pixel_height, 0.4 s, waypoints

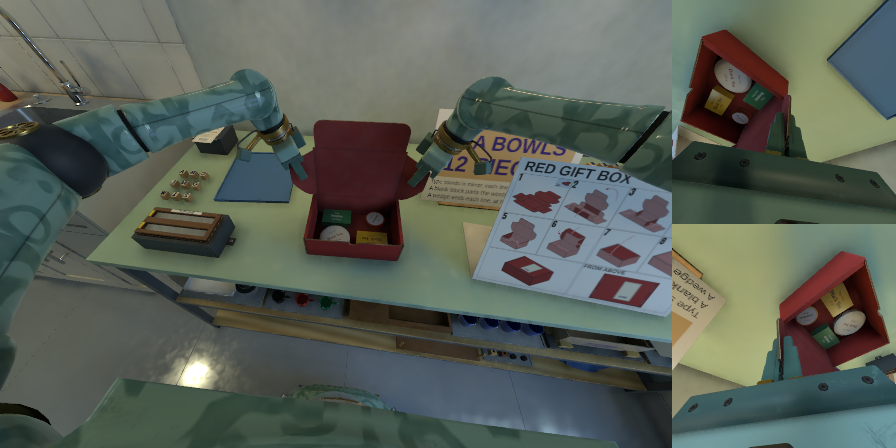R 198 375 438, -26 95 17, -56 0 -83, 2. L -90 375 464, 29 95 12, -38 0 92, 2. Base. Head 6 52. Camera 540, 0 78 62, 100 0 0

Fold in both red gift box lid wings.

R411181164500536499498 L303175165499464501498 B500500500 E499500
